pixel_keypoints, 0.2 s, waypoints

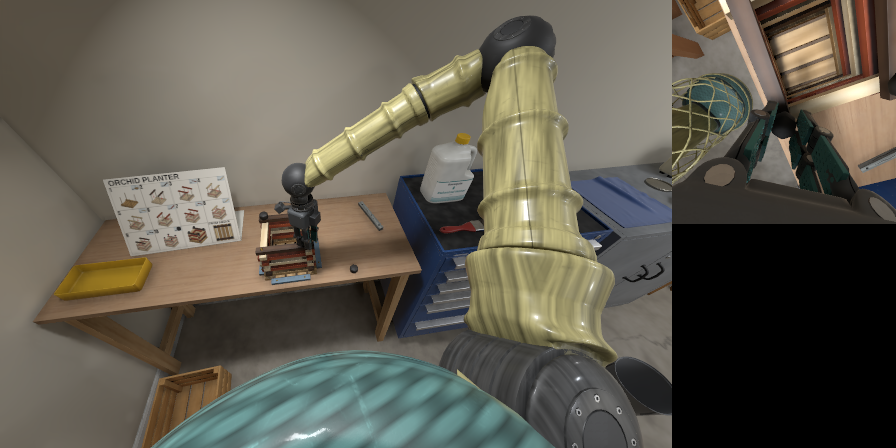R -93 48 784, 1 69 72, 47 -64 61, 27. Base. Head -27 46. Camera 781, 0 -69 -72

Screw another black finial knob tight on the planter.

R467481501468523513473519488 B500500500
